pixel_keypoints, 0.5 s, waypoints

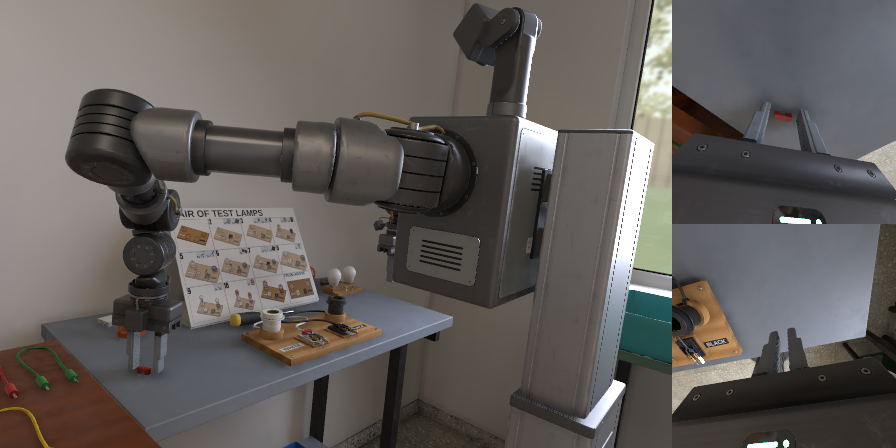R 158 148 1261, -9 99 13, 68 -3 73, 12. L -348 256 833, -9 99 12, 98 11 -16, 38. Base. Camera 403, 9 -99 -12

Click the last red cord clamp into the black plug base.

R560514500552579500559577500 L314606500316702503306700496 B500500500
